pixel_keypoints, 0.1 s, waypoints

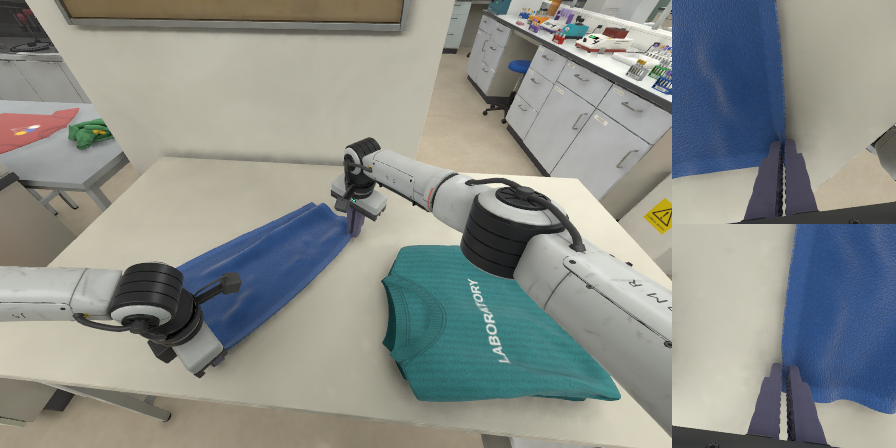R 50 18 728, -1 59 81, -79 -50 35, 7. L -233 253 501, -5 66 75, 74 53 -42, 4. Base. Head 0 46. Camera 1371, 0 -70 -72

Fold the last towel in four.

R520462486520508490514503486 L352657481380700481371683486 B500500500 E501501
